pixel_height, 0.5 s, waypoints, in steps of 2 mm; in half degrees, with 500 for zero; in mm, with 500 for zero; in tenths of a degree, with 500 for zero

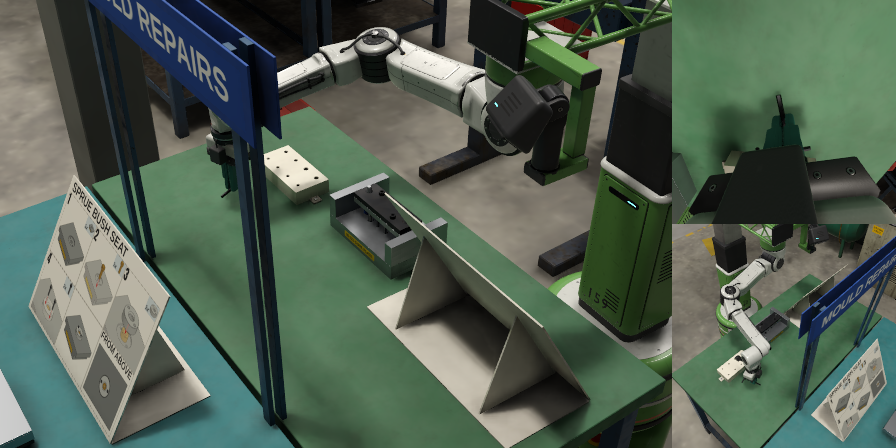R -264 1194 1698, 1 100 -1, -78 1 62, 6. Base. Camera 2103, -2 61 79, 100 3 0

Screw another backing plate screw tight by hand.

R222195437501493501495 B500500500
